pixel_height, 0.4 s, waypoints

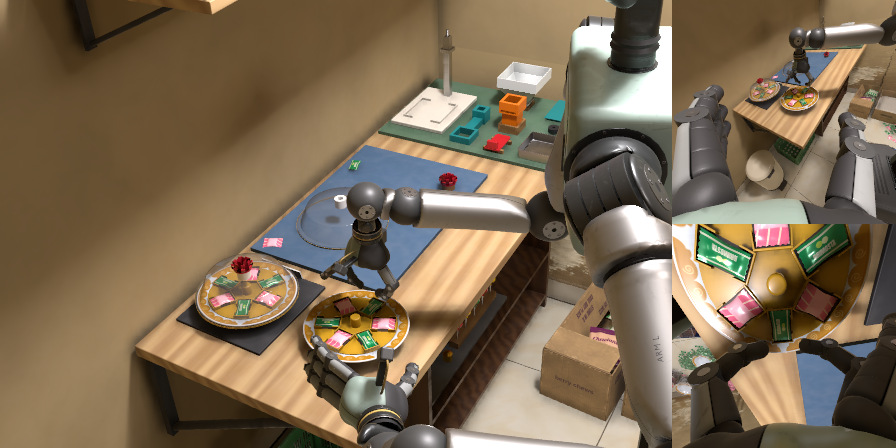R -23 1146 1388, -3 100 4, -79 -5 61, 31, tips 0 -26 129, 23 102 129, 0 24 131, -23 102 130. L -33 879 900, -13 22 97, 95 32 5, 126, tips 0 76 145, 23 -74 147, 0 -74 147, -23 -74 147. Camera 1230, -5 57 82, 100 8 0

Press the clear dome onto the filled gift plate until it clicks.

R369291083500500500563t500464518i500500500m500539517r500500500 L362363351
